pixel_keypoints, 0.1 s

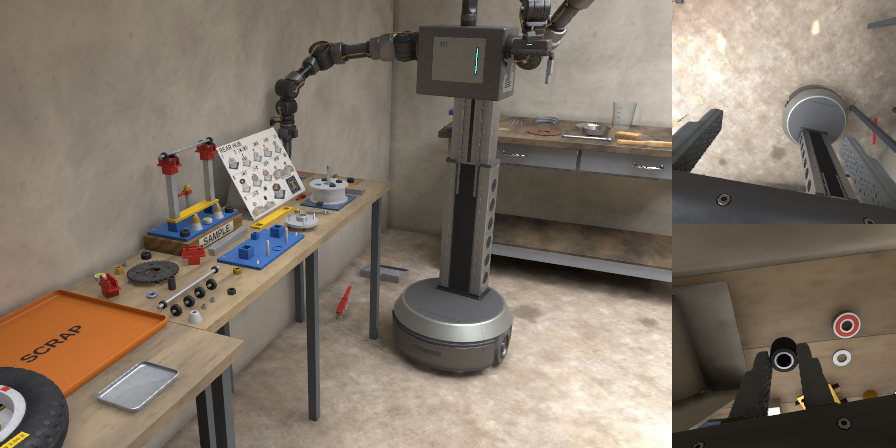R -214 -311 2692, 0 94 35, 31 -33 89, 25. L 612 -462 1928, 0 94 35, -83 -19 52, 110. Base. Camera 785, 0 -94 -35

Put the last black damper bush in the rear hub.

R458351488458391492460390484 L694224500
